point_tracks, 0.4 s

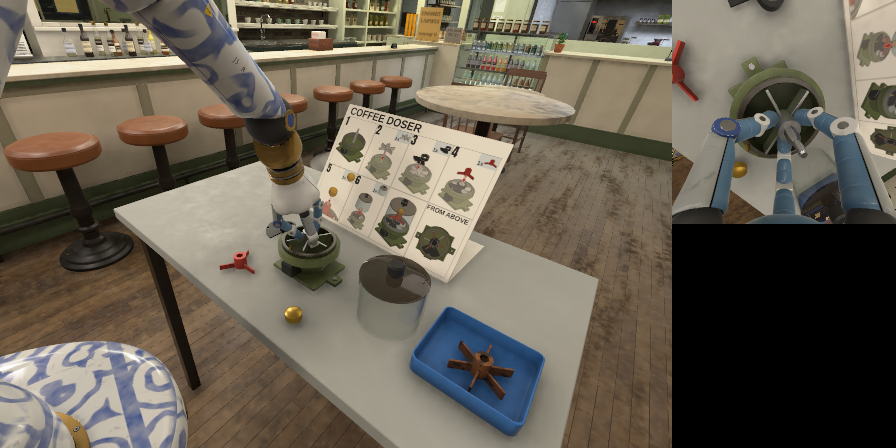R -58 21 666, 16 70 70, 98 -6 -16, 23, tips 0 -17 146, 18 11 146, -18 11 146. Base. Camera 1280, 4 -85 -53
0: (291.2, 187.1, 0.583)
1: (295.8, 233.9, 0.670)
2: (316.7, 232.6, 0.663)
3: (0.000, -0.017, 0.146)
4: (0.018, 0.011, 0.146)
5: (-0.018, 0.011, 0.146)
base: (0.000, 0.000, 0.000)

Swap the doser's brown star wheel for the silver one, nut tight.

0: (291.3, 193.0, 0.589)
1: (299.6, 238.3, 0.675)
2: (312.9, 237.6, 0.670)
3: (-0.001, -0.009, 0.142)
4: (0.007, 0.006, 0.142)
5: (-0.001, 0.002, 0.138)
